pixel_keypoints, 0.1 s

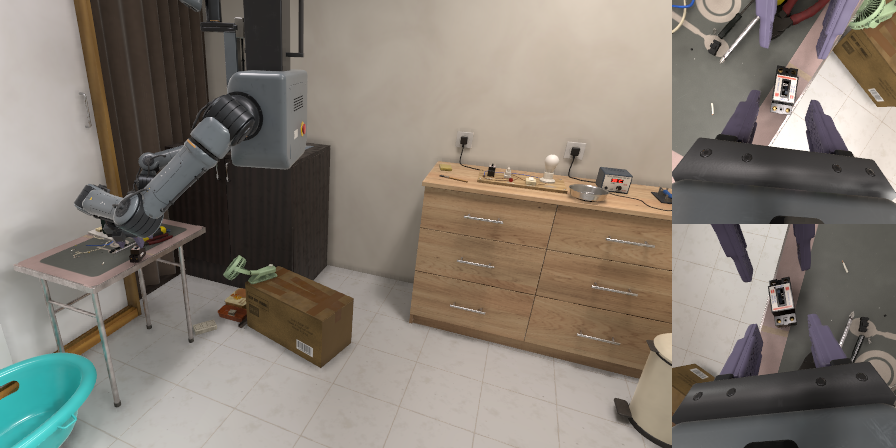R -737 41 1588, 0 97 -25, -100 -2 -5, 56. L -735 69 1508, -5 58 81, 100 2 5, 56. Base. Camera 733, 3 -93 -38

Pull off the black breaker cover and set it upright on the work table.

R310471501 L284500501 B500500500
